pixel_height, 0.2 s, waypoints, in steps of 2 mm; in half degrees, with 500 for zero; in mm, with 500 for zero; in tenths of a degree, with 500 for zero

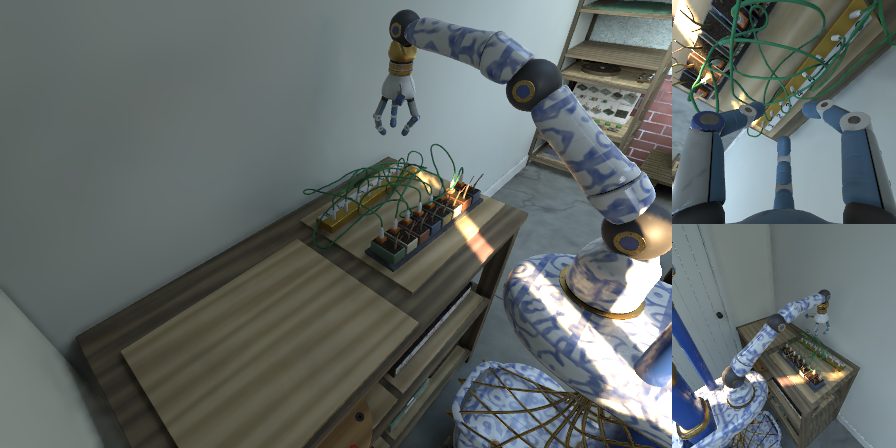R 149 429 955, -3 100 3, -82 -4 58, 49, tips 0 -33 146, 28 16 146, -28 16 147. Base. Camera 1537, -2 63 78, 100 3 0

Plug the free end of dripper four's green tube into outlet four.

R405130558499482498500t500500500i500500500m500501500 B500500500
